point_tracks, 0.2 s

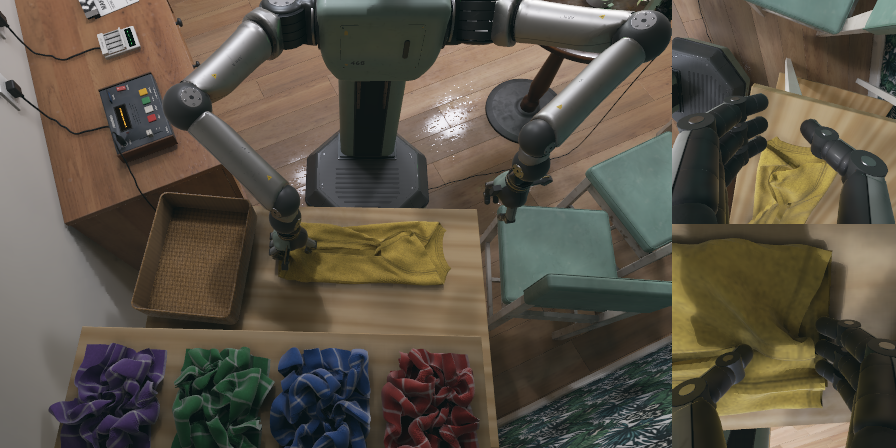R -120 73 1321, 0 38 93, -100 -2 1, 58, tips 0 -39 145, 23 37 147, 0 37 147, -23 38 146. L 429 -44 1223, 3 37 93, 15 92 -37, 30, tips 0 25 145, 23 -23 147, 0 -23 146, -23 -23 146. Base. Camera 2008, -3 -38 -93
0: (288.8, 233.6, 1.210)
1: (306.6, 249.0, 1.321)
2: (279.2, 248.5, 1.322)
3: (0.000, -0.039, 0.145)
4: (0.023, 0.037, 0.147)
5: (0.000, 0.037, 0.147)
6: (-0.023, 0.038, 0.146)
10: (512.9, 186.0, 1.112)
11: (500.7, 214.9, 1.214)
12: (495.3, 197.8, 1.232)
13: (0.000, 0.025, 0.145)
14: (0.023, -0.023, 0.147)
15: (0.000, -0.023, 0.146)
16: (-0.023, -0.023, 0.146)
base: (0.000, 0.000, 0.000)

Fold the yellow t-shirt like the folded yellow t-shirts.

0: (289.0, 233.5, 1.213)
1: (305.5, 248.9, 1.323)
2: (280.8, 248.5, 1.324)
3: (0.000, -0.034, 0.145)
4: (0.023, 0.032, 0.147)
5: (0.000, 0.032, 0.147)
6: (-0.023, 0.033, 0.147)
10: (512.8, 186.1, 1.112)
11: (500.7, 215.1, 1.214)
12: (495.2, 197.7, 1.232)
13: (0.000, 0.026, 0.144)
14: (0.023, -0.023, 0.146)
